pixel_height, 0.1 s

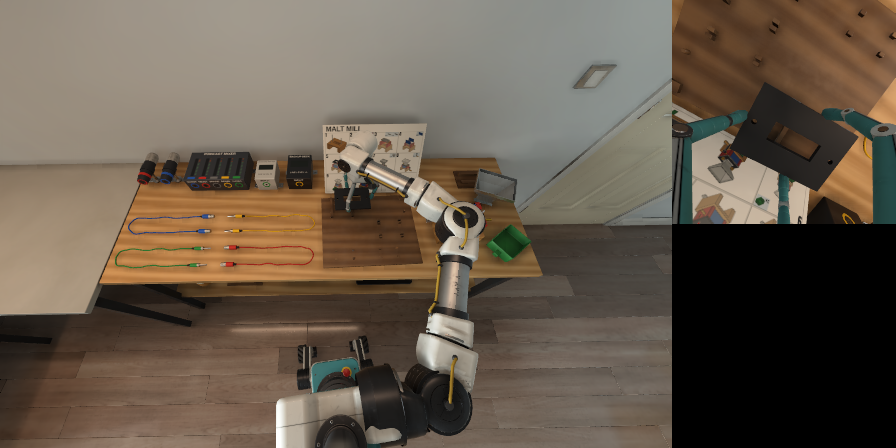R 80 879 589, 0 100 0, -100 0 -5, 114, tips 0 -62 199, 56 33 200, -55 31 200. Base. Camera 979, 0 88 47, 100 0 0

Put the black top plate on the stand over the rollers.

R370196128499500500485t500515500i476488500m524487499 B500500500
